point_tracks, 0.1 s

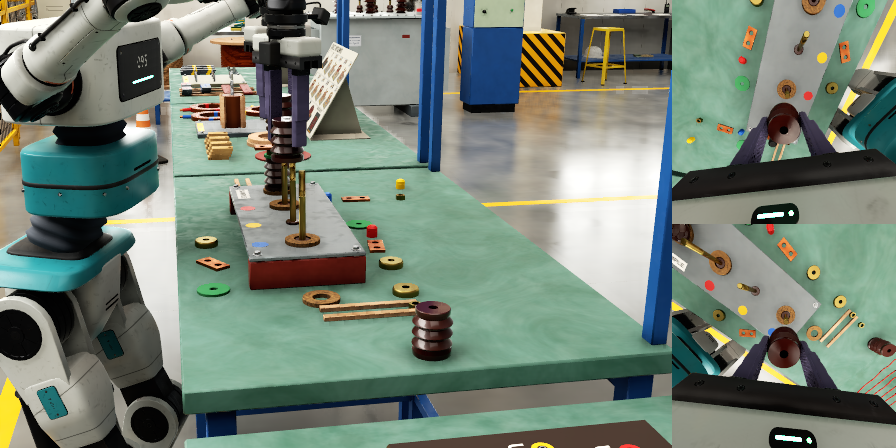R -82 -147 1479, -1 96 29, 65 22 -73, 55. L -113 -227 1760, 0 96 29, -81 17 -56, 56. Base. Camera 532, 0 -96 -28
0: (285.5, 63.4, 1.445)
1: (272.6, 132.2, 1.507)
2: (300.0, 139.0, 1.452)
10: (277.3, 48.5, 1.725)
11: (262.0, 111.2, 1.739)
12: (294.4, 107.5, 1.782)
base: (0.000, 0.000, 0.000)

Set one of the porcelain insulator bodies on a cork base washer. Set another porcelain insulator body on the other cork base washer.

0: (285.2, 62.8, 1.444)
1: (273.8, 132.0, 1.504)
2: (298.4, 138.0, 1.454)
10: (273.6, 47.5, 1.717)
11: (259.9, 110.3, 1.732)
12: (288.8, 107.3, 1.769)
